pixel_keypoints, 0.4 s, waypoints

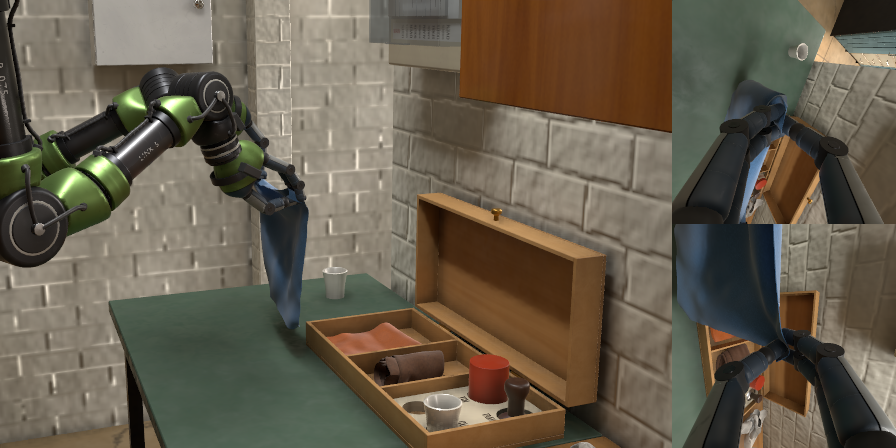R -70 -48 1446, 71 34 61, 38 -92 7, 0, tips 0 -5 145, 12 2 148, -12 0 147. L -143 -100 1636, 45 73 51, 66 -66 36, 0, tips 0 0 144, 12 -7 149, -12 -3 146. Base. Camera 586, 0 -97 -23

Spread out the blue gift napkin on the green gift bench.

Rt500524486i500479487m500480489 L388345495426413497420424496t500480487i500524487m500518491 B501500500
